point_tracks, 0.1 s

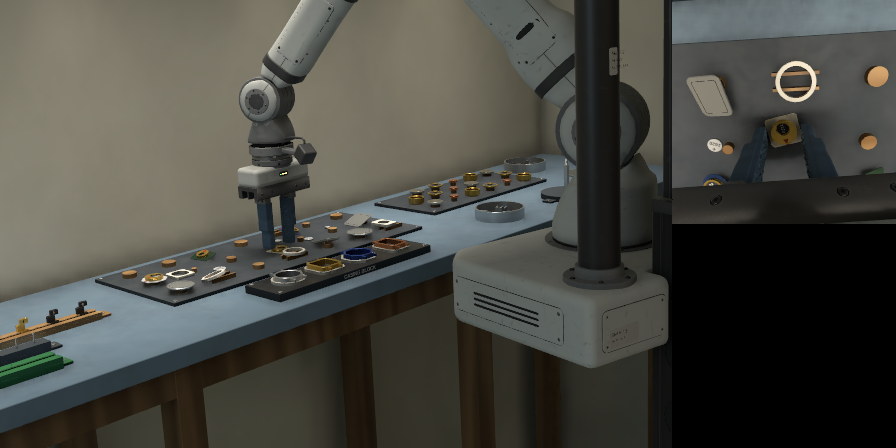R -91 22 1781, 7 97 23, -70 21 -68, 32. Camera 454, -6 -97 -23
0: (271.6, 162.8, 1.753)
1: (289.7, 233.4, 1.798)
2: (265.5, 240.6, 1.763)

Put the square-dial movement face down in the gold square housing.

0: (272.2, 165.7, 1.754)
1: (289.6, 236.2, 1.800)
2: (265.7, 243.4, 1.764)
